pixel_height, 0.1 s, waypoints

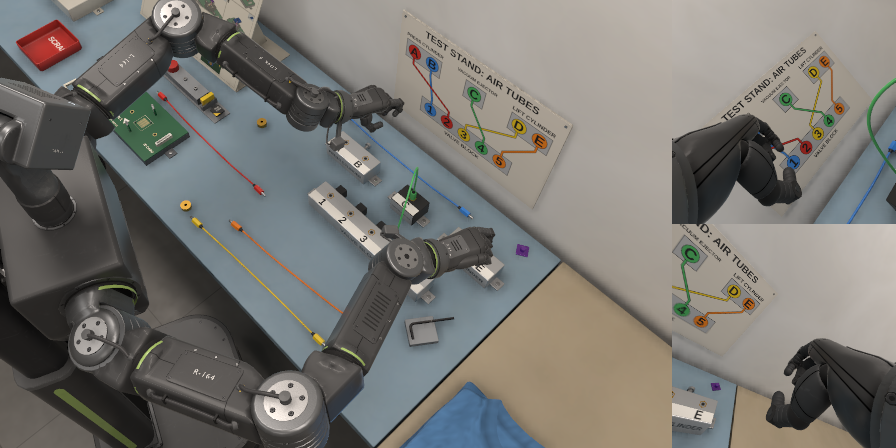R 238 991 533, 46 87 20, 80 -50 34, 14, tips 14 21 91, 14 58 91, 5 36 63, -8 34 55, -18 33 50. L 100 1020 860, 46 86 19, -80 50 -33, 14, tips 14 -21 90, 14 -58 92, 6 -37 62, -8 -34 55, -18 -33 50. Base. Camera 1235, -1 86 51, 100 1 0

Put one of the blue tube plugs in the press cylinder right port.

R475250243501500501499t500501500i499500500m500500500r500500500l500500500 L388120215499500500501t500501501i500500500m500500500r500500499l500500500 B510496531
